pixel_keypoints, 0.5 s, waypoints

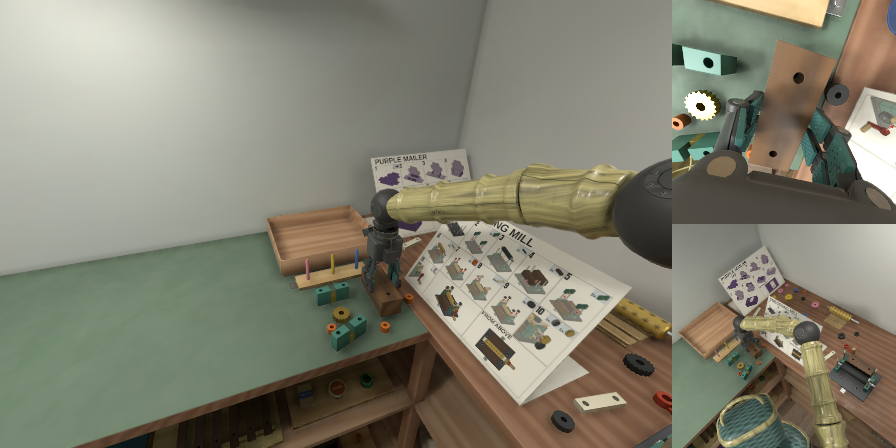R 128 160 821, 0 88 47, 96 -12 23, 59. Base. Camera 598, 0 -88 -47

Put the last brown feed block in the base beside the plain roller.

R581522391563585400586579398 B500500500
